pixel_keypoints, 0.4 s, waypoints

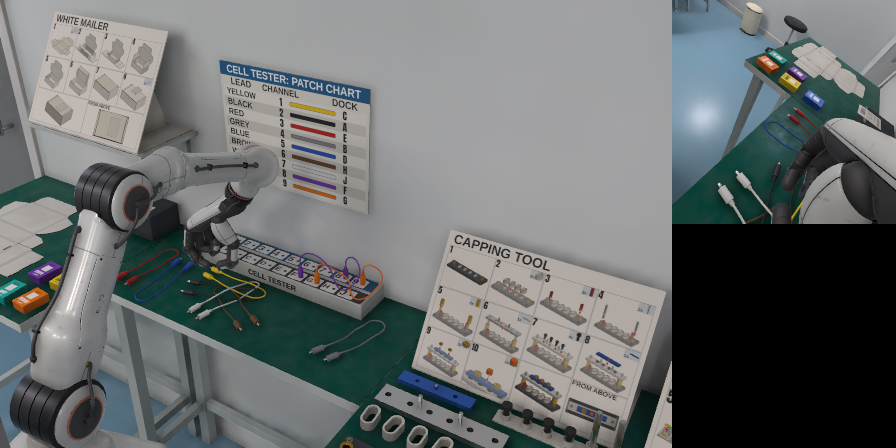R -286 106 1635, 7 93 37, -91 -9 41, 6, tips 24 46 154, 25 87 157, 9 61 105, -14 57 94, -30 55 85. Base. Camera 983, -1 -87 -49

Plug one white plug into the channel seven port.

R366506515371580509358576508t500500500i500499499m500500500r500500500l500500500 B499499500
